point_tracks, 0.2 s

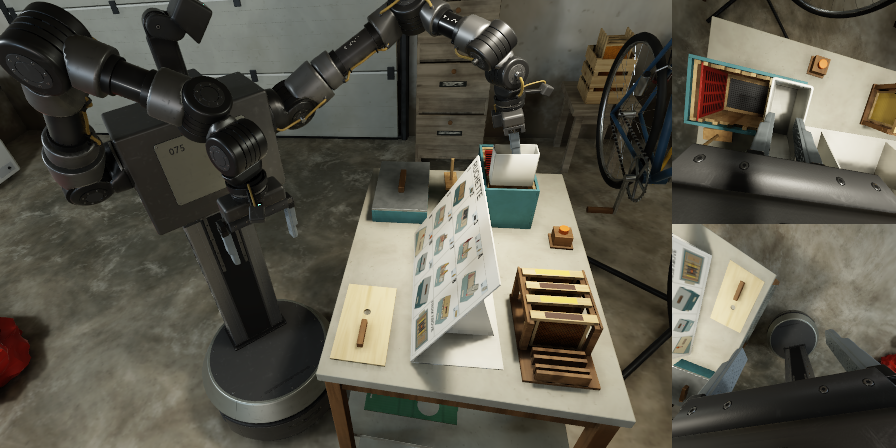R -135 37 815, 10 76 64, -85 41 -35, 110. L 463 -196 1108, 34 75 57, -20 65 -74, 27. Base. Camera 846, -10 -76 -64
0: (249.0, 191.3, 0.738)
1: (293.8, 228.2, 0.838)
2: (231.9, 257.2, 0.793)
10: (509.5, 105.1, 1.039)
11: (515.4, 151.9, 1.090)
12: (513.4, 142.6, 1.125)
base: (0.000, 0.000, 0.000)

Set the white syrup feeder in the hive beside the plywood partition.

0: (249.0, 191.1, 0.738)
1: (293.8, 228.1, 0.838)
2: (231.9, 257.1, 0.793)
10: (508.4, 109.5, 1.047)
11: (514.5, 156.2, 1.097)
12: (512.3, 146.1, 1.133)
